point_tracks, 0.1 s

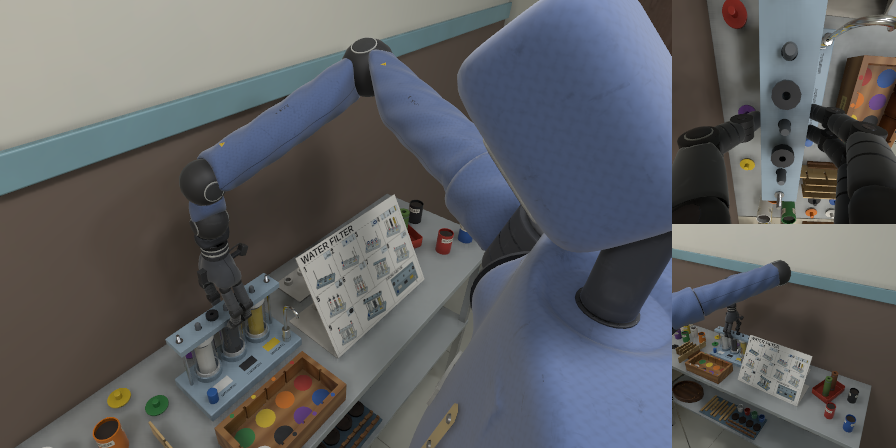R -265 208 1055, -2 81 58, 76 39 -52, 53, tips 0 -38 176, 15 38 178, -15 38 177. Base. Camera 1822, 2 -81 -58
0: (218.4, 271.8, 0.985)
1: (215.9, 301.6, 1.074)
2: (235.0, 316.4, 1.036)
3: (0.000, -0.038, 0.176)
4: (0.015, 0.038, 0.178)
5: (-0.015, 0.038, 0.177)
base: (0.000, 0.000, 0.000)

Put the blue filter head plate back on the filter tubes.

0: (218.2, 271.3, 0.984)
1: (217.5, 302.6, 1.069)
2: (232.8, 314.4, 1.039)
3: (0.000, -0.033, 0.175)
4: (0.015, 0.034, 0.177)
5: (-0.015, 0.034, 0.176)
